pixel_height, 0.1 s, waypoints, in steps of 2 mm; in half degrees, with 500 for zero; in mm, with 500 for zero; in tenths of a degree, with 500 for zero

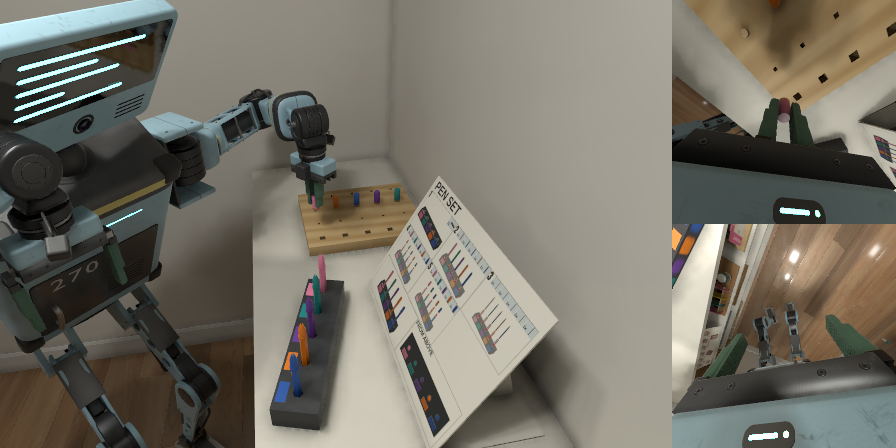R -386 425 487, 0 100 0, -62 0 -79, 110. L -75 565 989, 0 100 1, 74 1 -67, 16. Base. Camera 1489, -2 54 84, 100 4 0

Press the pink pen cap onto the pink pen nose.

R079295533 L313200469500501500484 B500500500
